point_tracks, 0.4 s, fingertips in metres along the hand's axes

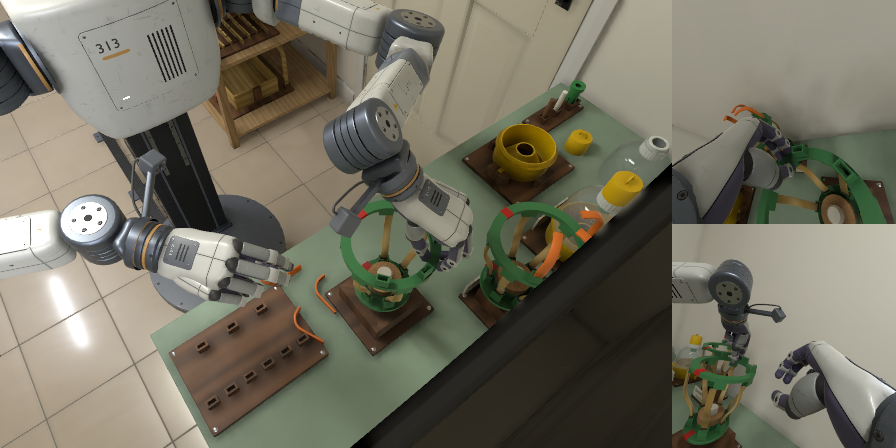R -78 61 596, 75 33 58, 60 3 -80, 17, tips 15 31 124, 24 62 125, 6 63 125, -10 41 66, -21 39 59. L 140 46 657, 11 53 84, -91 -30 30, 8, tips 17 -36 124, 24 -60 125, 6 -58 125, -10 -43 56, -22 -42 51. Base. Camera 812, 0 -53 -85
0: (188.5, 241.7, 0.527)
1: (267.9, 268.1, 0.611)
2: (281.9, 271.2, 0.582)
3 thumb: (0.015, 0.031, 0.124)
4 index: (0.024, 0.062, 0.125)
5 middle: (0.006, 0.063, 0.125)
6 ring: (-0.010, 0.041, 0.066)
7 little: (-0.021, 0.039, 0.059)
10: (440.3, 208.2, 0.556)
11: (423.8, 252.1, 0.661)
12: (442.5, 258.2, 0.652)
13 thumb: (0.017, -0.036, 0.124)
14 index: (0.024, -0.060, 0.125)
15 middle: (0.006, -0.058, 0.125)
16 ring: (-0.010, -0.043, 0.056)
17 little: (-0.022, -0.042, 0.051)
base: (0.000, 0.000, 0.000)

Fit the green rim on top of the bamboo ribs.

0: (188.6, 241.8, 0.527)
1: (267.9, 268.2, 0.611)
2: (282.1, 271.3, 0.582)
10: (438.5, 213.3, 0.565)
11: (425.1, 256.6, 0.669)
12: (438.5, 261.0, 0.663)
13 thumb: (0.019, -0.060, 0.114)
14 index: (0.022, -0.046, 0.120)
15 middle: (0.006, -0.048, 0.120)
16 ring: (-0.011, -0.042, 0.056)
